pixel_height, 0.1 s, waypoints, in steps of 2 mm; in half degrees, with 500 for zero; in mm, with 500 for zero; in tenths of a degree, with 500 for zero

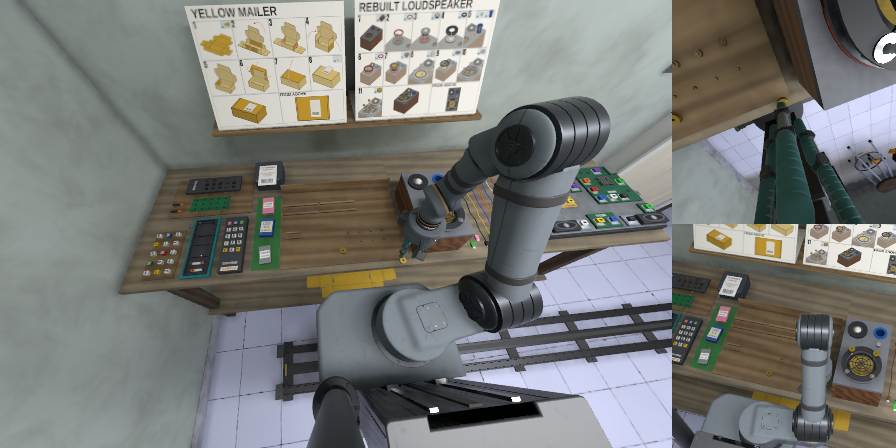R 248 707 324, 1 100 -1, 89 0 45, 33. Base. Camera 1615, 0 85 53, 100 0 0

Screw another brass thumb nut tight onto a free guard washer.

R405254440501501501500 B500499500
